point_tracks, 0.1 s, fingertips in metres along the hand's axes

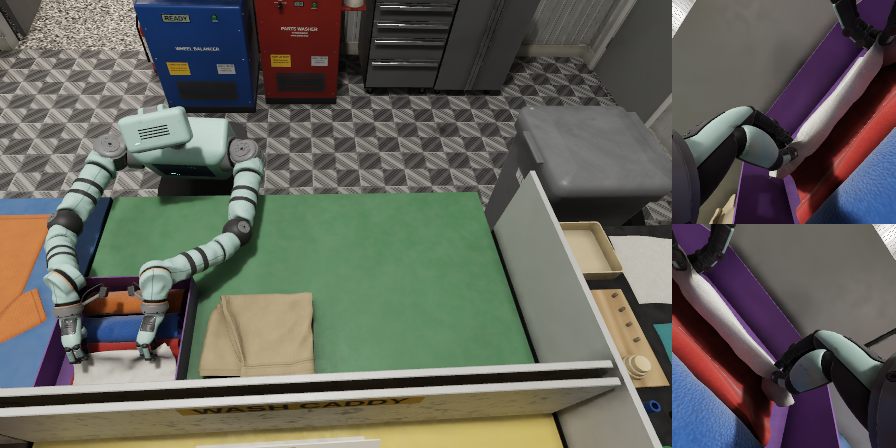R -653 340 1051, -3 79 62, 20 61 -77, 0, tips 13 35 103, 18 47 104, 4 47 104. L -482 336 1064, -3 79 61, 5 -61 79, 1, tips 14 -34 103, 18 -47 104, 4 -49 105. Base. Camera 1953, 5 -58 -81
0: (66.0, 324.5, 0.977)
1: (84.8, 350.5, 1.059)
2: (82.6, 357.1, 1.043)
3 thumb: (0.013, 0.035, 0.103)
4 index: (0.018, 0.047, 0.104)
5 middle: (0.004, 0.047, 0.104)
10: (139.5, 321.4, 0.991)
11: (153.5, 347.1, 1.073)
12: (150.1, 354.1, 1.056)
13 thumb: (0.014, -0.034, 0.103)
14 index: (0.018, -0.047, 0.104)
15 middle: (0.004, -0.049, 0.105)
base: (0.000, 0.000, 0.000)

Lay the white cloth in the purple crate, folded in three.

0: (67.6, 324.5, 0.985)
1: (86.9, 348.6, 1.070)
2: (84.9, 355.3, 1.055)
3 thumb: (0.014, 0.040, 0.101)
4 index: (0.018, 0.043, 0.103)
10: (141.0, 321.6, 0.998)
11: (155.1, 345.4, 1.084)
12: (152.1, 352.0, 1.068)
13 thumb: (0.014, -0.040, 0.101)
14 index: (0.017, -0.042, 0.102)
15 middle: (0.004, -0.047, 0.104)
